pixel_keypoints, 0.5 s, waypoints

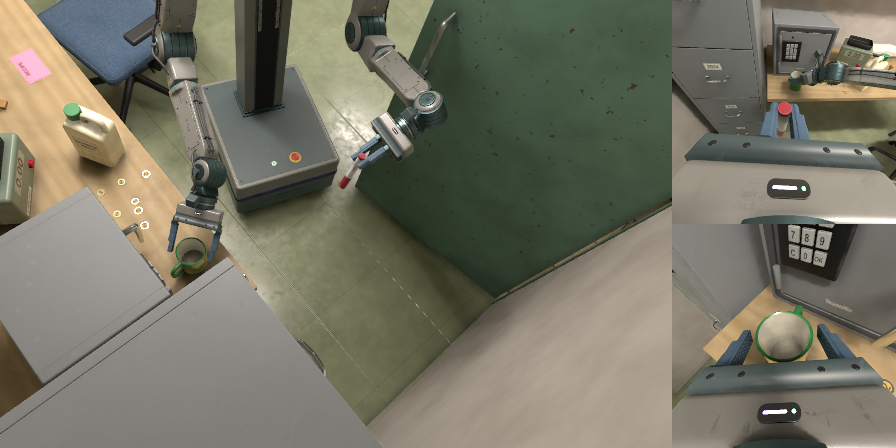R -372 72 1318, -25 96 14, -97 -25 -7, 94. L 56 -153 1232, -82 57 4, -55 -80 24, 16. Camera 2057, 16 -38 -91

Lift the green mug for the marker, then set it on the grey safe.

R365480517377553517335538517 L563361500519397499525410501
